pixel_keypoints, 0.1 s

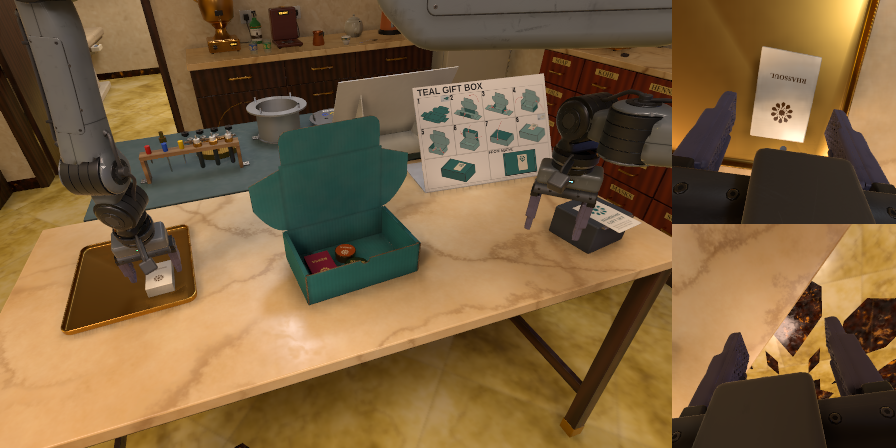R 405 4 748, 4 82 56, 87 25 -42, 70. L -387 97 857, -7 62 78, 94 -23 27, 81. Base. Camera 1402, -4 -82 -57

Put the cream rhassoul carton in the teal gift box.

R733415500 L306527527347566523299583524 B500500500
